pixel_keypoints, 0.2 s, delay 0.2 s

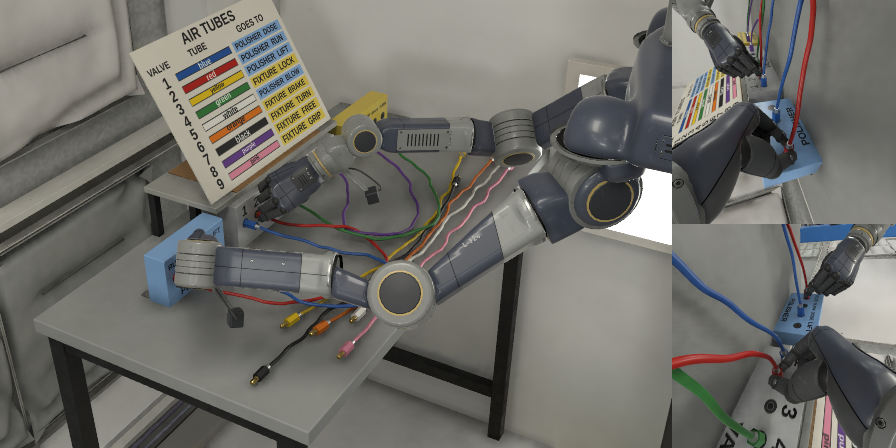R -133 -18 1729, -62 38 68, -52 44 -73, 1, tips 21 34 124, 16 56 125, 6 45 63, -11 43 56, -22 42 51. L -256 91 1553, -62 34 70, -55 44 -71, 0, tips 18 -37 124, 16 -59 126, 6 -45 62, -10 -43 56, -22 -42 51. Base. Camera 933, -1 -86 -52

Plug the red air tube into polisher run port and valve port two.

R465444502429480501425486504t498530486i506472486m500500500r500500500l501500500 L386544501345581502351574500t501471487i507532484m500500500r500500500l500500500 B500500500
